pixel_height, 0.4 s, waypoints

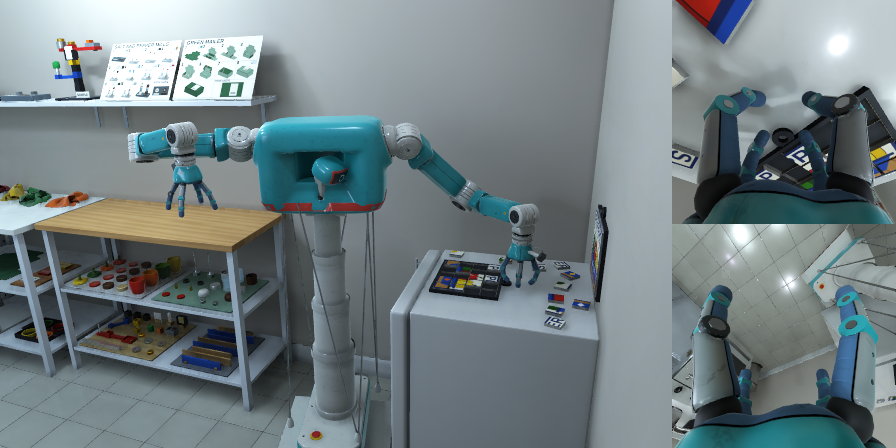R -450 422 1507, 0 100 0, 99 0 -14, 126, tips 0 -73 123, 72 0 123, 0 72 123, -72 0 123. L 553 715 1534, -1 100 -1, -38 -1 -93, 55, tips 0 35 123, 35 0 123, 0 -34 123, -35 0 123. Base. Camera 756, -1 31 95, 100 4 0

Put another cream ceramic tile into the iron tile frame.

R191205334i500500500r500500500 L557289038499501499499t500499500i500500500m500500500r500500500 B500500500
